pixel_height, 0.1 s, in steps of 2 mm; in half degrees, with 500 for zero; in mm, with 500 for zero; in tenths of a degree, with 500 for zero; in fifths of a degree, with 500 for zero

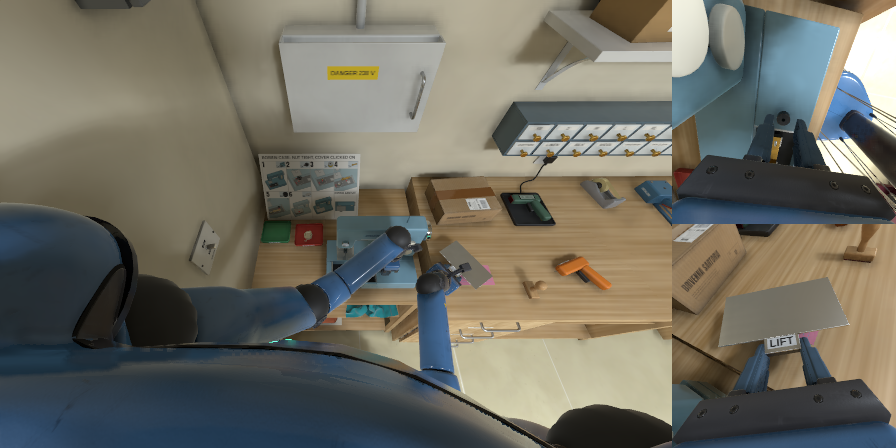R 413 822 314, 64 65 41, 54 0 -84, 44. L 180 837 342, 0 100 0, 1 0 -100, 29. Base. Head 15 57. Camera 1744, 0 84 54, 100 0 0

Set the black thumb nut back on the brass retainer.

R451273461500500500490 L383268449 B500500500 E500500
